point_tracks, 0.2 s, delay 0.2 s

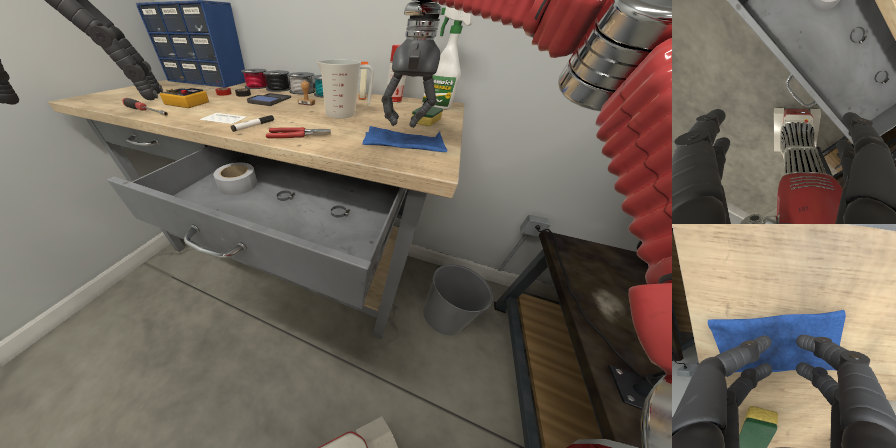R 165 -254 549, -1 75 66, -96 -19 21, 27, tips 18 -21 145, 18 22 145, -18 22 145, -18 -23 146. L -306 -158 269, 0 75 66, 93 -24 27, 126, tips 18 74 147, 18 -74 147, -18 -74 147, -18 74 147. Camera 1130, 0 -75 -66
0: (415.5, 55.6, 0.469)
1: (413.6, 118.2, 0.544)
2: (393.6, 116.3, 0.554)
3: (0.018, -0.021, 0.145)
4: (0.018, 0.022, 0.145)
5: (-0.018, 0.022, 0.145)
6: (-0.018, -0.023, 0.146)
10: (-33.1, -76.0, 0.190)
11: (147.0, 84.2, 0.288)
12: (-7.9, 93.9, 0.249)
13: (0.018, 0.074, 0.147)
14: (0.018, -0.074, 0.147)
15: (-0.018, -0.074, 0.147)
16: (-0.018, 0.074, 0.147)

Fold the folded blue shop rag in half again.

0: (449.7, 52.1, 0.462)
1: (442.4, 115.9, 0.537)
2: (423.0, 114.2, 0.547)
3: (0.018, -0.020, 0.146)
4: (0.018, 0.020, 0.147)
5: (-0.018, 0.020, 0.146)
6: (-0.018, -0.020, 0.147)
10: (-33.7, -76.6, 0.189)
11: (146.8, 84.0, 0.288)
12: (-8.3, 93.8, 0.248)
